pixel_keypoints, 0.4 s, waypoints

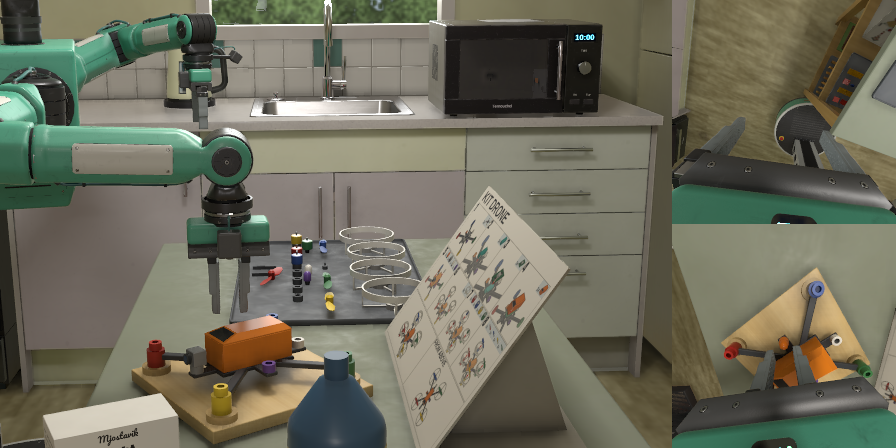R -149 111 1382, 0 97 24, 99 -4 15, 27. L -316 -241 2291, 0 97 24, 25 23 -94, 110. Base. Camera 1341, -1 -97 -24

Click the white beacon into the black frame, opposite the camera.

R409450549396571547424567549 L362267500368350500361339500 B500500500
